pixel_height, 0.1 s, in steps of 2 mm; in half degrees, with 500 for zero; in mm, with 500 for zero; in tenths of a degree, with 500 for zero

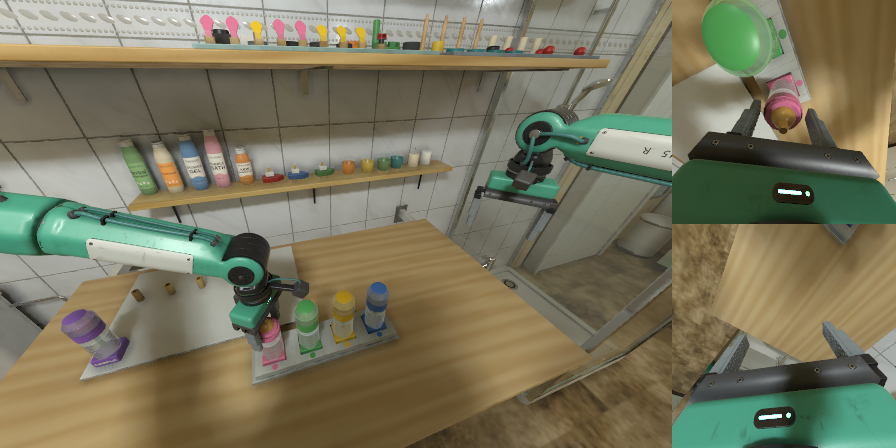R 377 291 427, 0 100 0, -87 0 49, 110. L -155 471 288, -1 100 0, -27 0 -96, 66. Base. Camera 1459, 0 55 83, 100 0 0

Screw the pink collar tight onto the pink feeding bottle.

R498226584 L266328494500500500475 B500500500
